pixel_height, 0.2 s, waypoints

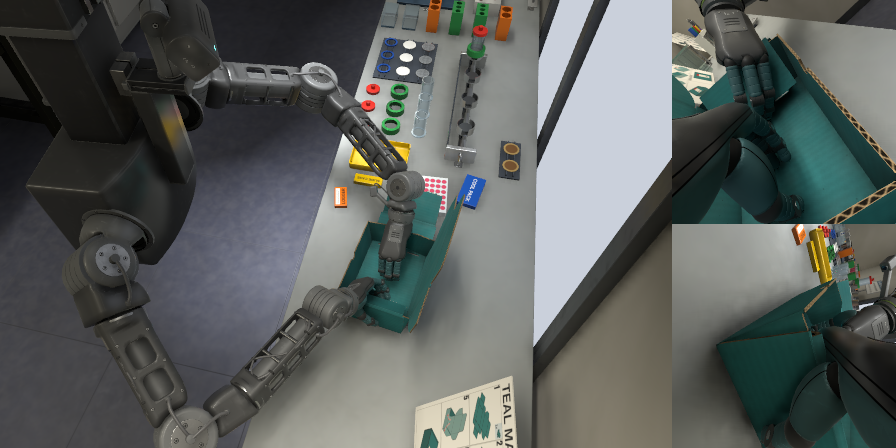R 71 1143 565, 57 81 -13, 16 5 99, 54, tips 15 13 124, 21 83 125, 5 82 126, -13 79 122. L 113 1158 700, 7 100 -4, 32 2 95, 39, tips 15 -19 124, 21 -73 125, 4 -74 125, -12 -75 121. Base. Camera 1178, -2 81 58, 100 2 0

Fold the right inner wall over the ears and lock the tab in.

R375308038500500500485t498507500i500495500m499495499r500500500 L387265011503497499501t500500500i499497501m500500500r500500500
